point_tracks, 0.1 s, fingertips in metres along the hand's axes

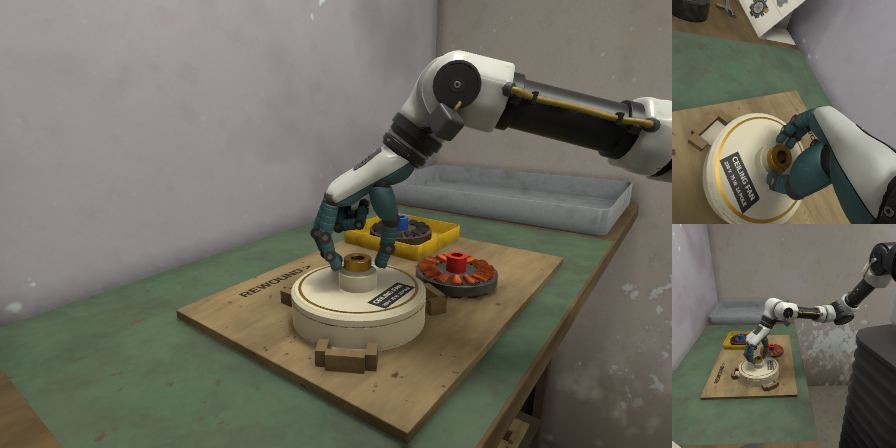R 28 42 543, 3 96 29, -100 1 7, 40, tips 15 19 125, 24 74 126, 6 74 125, -10 41 66, -22 40 59. Base. Camera 295, -3 -96 -29
0: (355.7, 160.5, 0.508)
1: (381.2, 256.3, 0.541)
2: (333.3, 256.4, 0.546)
3 thumb: (0.015, 0.019, 0.125)
4 index: (0.024, 0.074, 0.126)
5 middle: (0.006, 0.074, 0.125)
6 ring: (-0.010, 0.041, 0.066)
7 little: (-0.022, 0.040, 0.059)
base: (0.000, 0.000, 0.000)

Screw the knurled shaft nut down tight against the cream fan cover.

0: (355.1, 159.6, 0.510)
1: (378.1, 252.1, 0.554)
2: (334.4, 259.3, 0.534)
7 little: (-0.021, 0.040, 0.059)
